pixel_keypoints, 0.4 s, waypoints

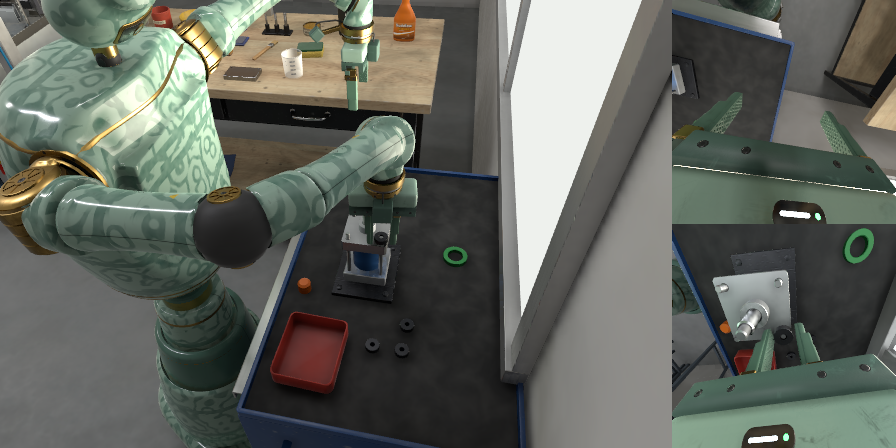R 83 22 893, 5 70 71, 100 2 -9, 30. L 50 -299 1102, 5 70 71, 22 -70 68, 110. Base. Camera 795, -5 -70 -71

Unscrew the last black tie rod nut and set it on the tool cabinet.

R546442500534514501553519498 L520222500 B500500500
